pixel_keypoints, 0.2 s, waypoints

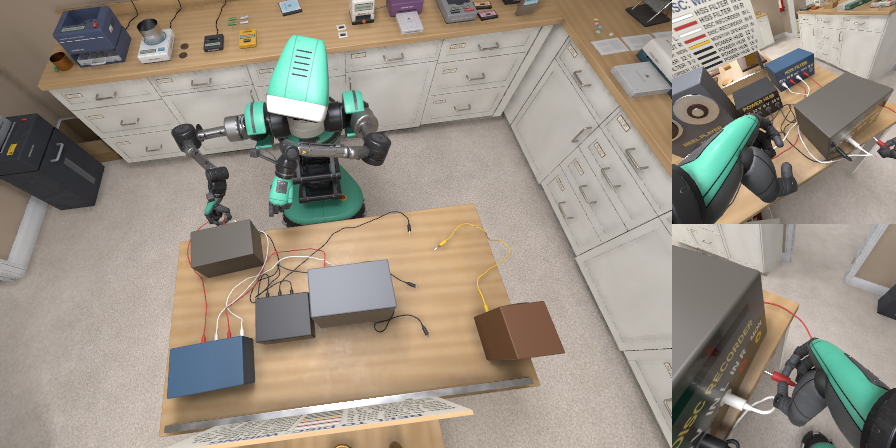R -450 -2 1224, 39 69 61, -92 33 22, 1, tips 18 35 106, 19 56 108, 6 46 62, -11 43 56, -23 42 51. L -223 -62 1056, -31 39 87, 2 -91 41, 14, tips 17 -27 106, 18 -67 108, 6 -43 75, -10 -40 67, -21 -39 60. Base. Camera 1110, -5 -42 -90

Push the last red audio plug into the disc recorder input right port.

R370466500390498501388498499t501510495i503489493m500500500r500500500l500500500 L426462490424477494422494489t500500500i500500500m500500500r500500500l500499500 B500500500
